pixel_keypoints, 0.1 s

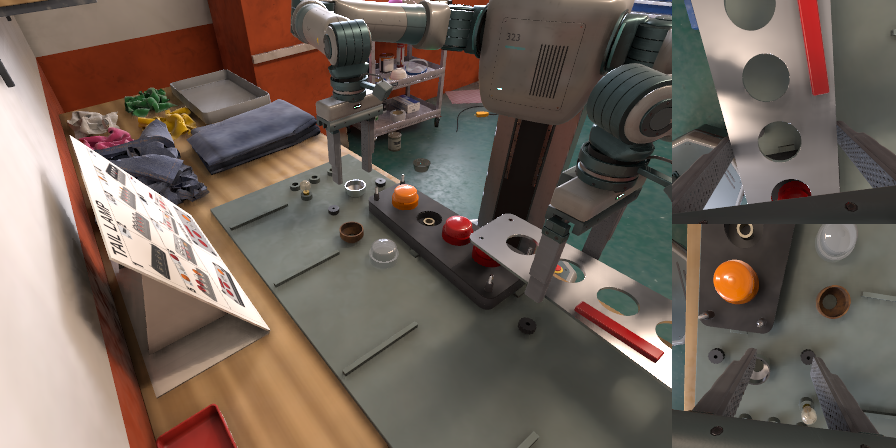R 36 -114 841, 6 79 62, -82 39 -42, 68. L 343 72 581, 7 78 62, -84 38 -38, 122. Base. Camera 546, -7 -78 -62

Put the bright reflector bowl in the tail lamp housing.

R515338562532402556502421559 L753473500697598503751543496
